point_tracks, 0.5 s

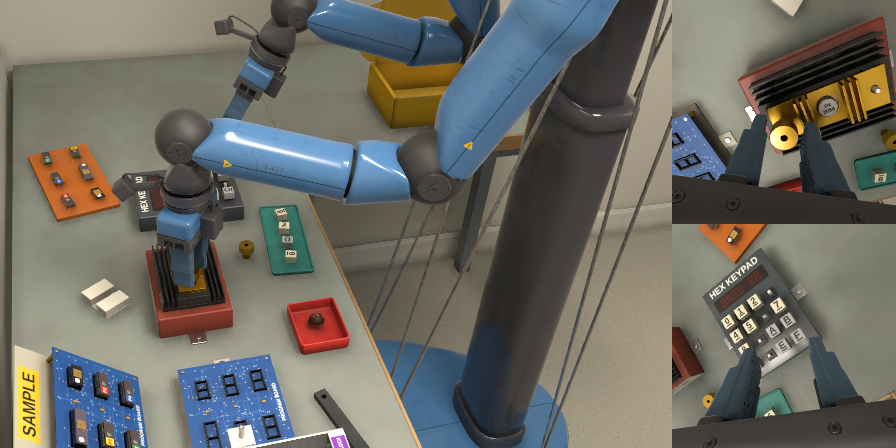R -181 -183 1409, -51 73 46, 11 -48 87, 47. L -210 65 1173, -8 78 62, 28 -58 76, 33. Base. Camera 895, 8 -78 -62
0: (262.9, 60.9, 1.353)
1: (226.4, 124.8, 1.380)
2: (234.9, 110.7, 1.438)
10: (186.5, 201.5, 1.099)
11: (197.1, 256.5, 1.194)
12: (181.7, 279.5, 1.153)
base: (0.000, 0.000, 0.000)

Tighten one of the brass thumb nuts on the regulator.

0: (263.0, 60.7, 1.353)
1: (226.5, 124.7, 1.380)
2: (235.0, 110.5, 1.438)
10: (186.6, 202.2, 1.099)
11: (194.6, 261.6, 1.185)
12: (184.8, 275.4, 1.161)
